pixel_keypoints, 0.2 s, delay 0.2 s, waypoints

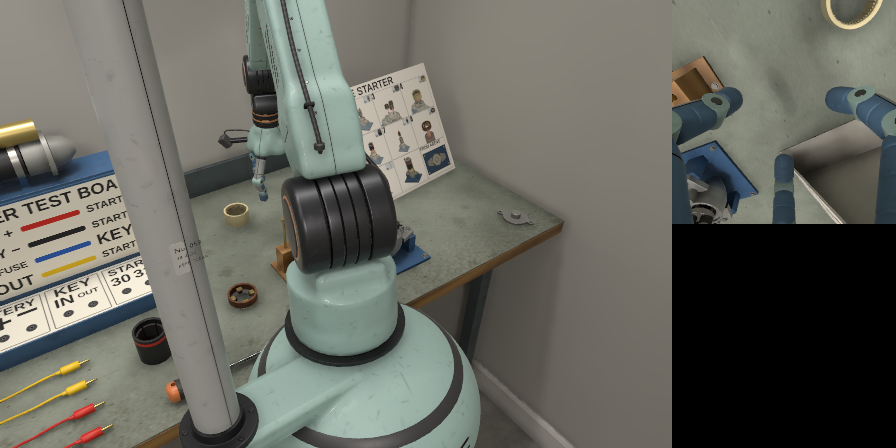R -140 -87 1151, 0 81 59, 33 -56 76, 71, tips 0 -44 146, 38 22 147, -38 22 147. Base. Camera 744, -1 -81 -59

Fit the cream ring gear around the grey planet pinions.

R402378543396464540418432541t500500500i500500499m499501500 B500500500
